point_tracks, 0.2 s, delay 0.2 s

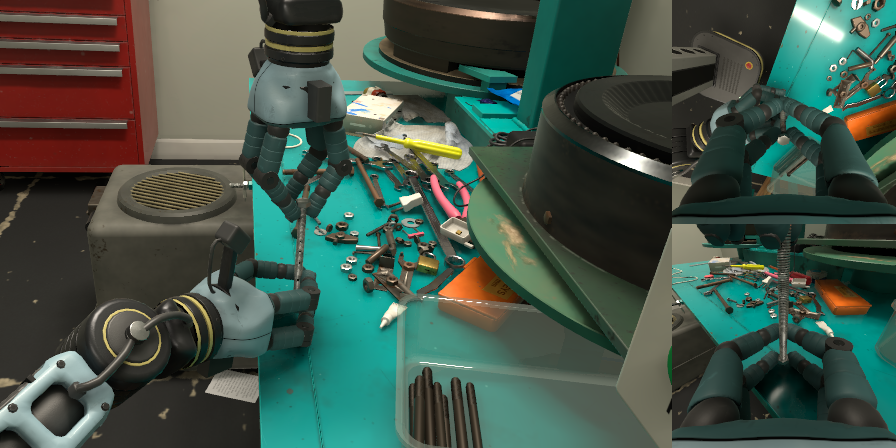R -37 70 645, 59 -13 80, 79 33 -52, 0, tips 19 -7 128, 19 5 128, -19 11 130, -19 -13 130. L -41 -26 612, -6 88 47, 86 -19 47, 0, tips 19 5 131, 19 -8 131, -19 -11 131, -19 10 131. Camera 398, 6 -88 -47
0: (211.1, 320.9, 0.549)
1: (291.0, 287.8, 0.650)
2: (305.8, 295.4, 0.639)
3: (0.019, -0.007, 0.128)
4: (0.019, 0.005, 0.128)
5: (-0.019, 0.011, 0.130)
6: (-0.019, -0.013, 0.130)
10: (297.2, 73.4, 0.556)
11: (302.2, 194.3, 0.617)
12: (283.8, 197.8, 0.608)
13: (0.019, 0.005, 0.131)
14: (0.019, -0.008, 0.131)
15: (-0.019, -0.011, 0.131)
16: (-0.019, 0.010, 0.131)

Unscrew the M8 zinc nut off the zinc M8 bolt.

0: (201.9, 316.2, 0.554)
1: (290.9, 287.1, 0.650)
2: (304.4, 295.3, 0.638)
3: (0.019, -0.006, 0.127)
4: (0.019, 0.000, 0.125)
5: (-0.019, -0.003, 0.124)
6: (-0.019, 0.003, 0.123)
10: (286.3, 76.8, 0.542)
11: (283.3, 197.7, 0.606)
12: (282.5, 207.1, 0.588)
13: (0.019, 0.004, 0.130)
14: (0.019, -0.004, 0.129)
15: (-0.019, -0.004, 0.129)
16: (-0.019, 0.005, 0.129)
